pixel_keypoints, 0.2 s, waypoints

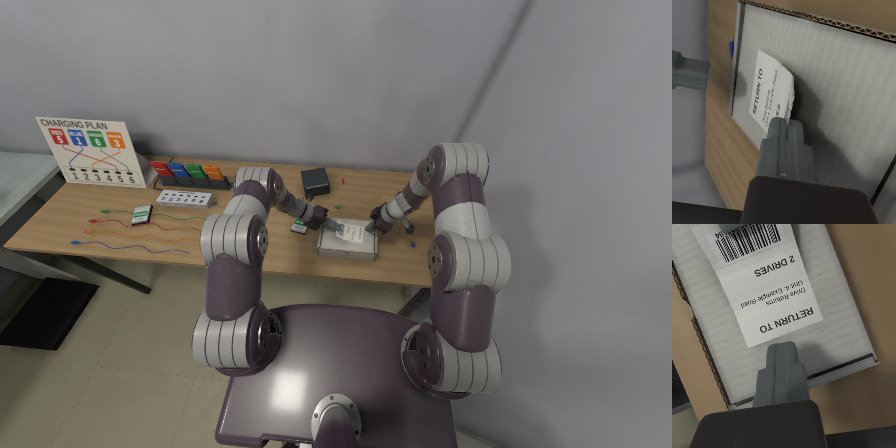R 127 18 870, -39 39 83, 31 -79 52, 0. L 3 14 899, 81 40 44, -58 39 71, 0. Base. Camera 863, 0 -55 -84

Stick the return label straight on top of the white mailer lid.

R551486500 L473487509498507507500506516 B500500500
